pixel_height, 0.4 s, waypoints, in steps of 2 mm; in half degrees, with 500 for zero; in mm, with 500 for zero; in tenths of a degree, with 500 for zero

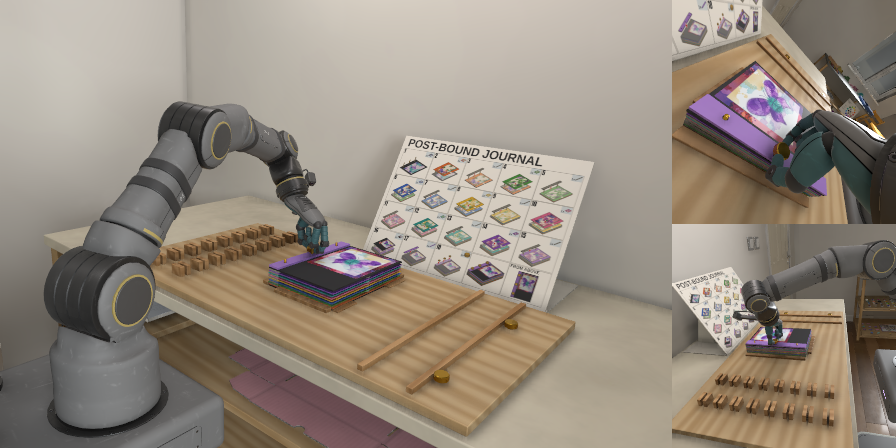R -31 365 1051, -1 100 1, 63 1 -78, 8, tips 16 25 90, 15 52 92, 5 38 52. Base. Camera 1254, 1 28 96, 100 -5 0

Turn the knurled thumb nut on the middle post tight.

R310251445498539500492t501509497i501492496m500500500 B500500500
